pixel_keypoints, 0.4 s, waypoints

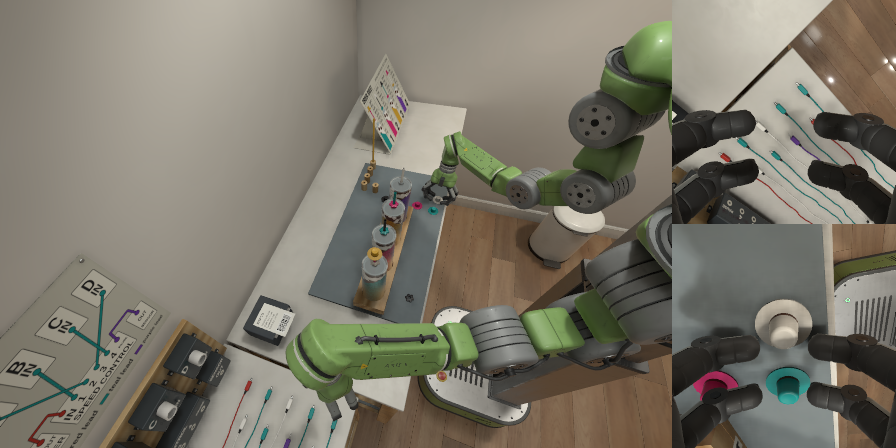R 413 -96 1250, -3 73 69, 87 36 -35, 29, tips 19 -22 131, 18 23 131, -18 23 131, -18 -23 131. L -5 334 647, 8 58 81, 42 72 -56, 35, tips 18 25 130, 18 -25 130, -18 -25 130, -18 25 130. Base. Camera 1022, -8 -58 -81

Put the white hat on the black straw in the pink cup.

R606431509594465506602469510t500506498i500491497m500491497r500509497 L491717500503755498491712503t500500500i500500500m500500500r500500500 B500500500
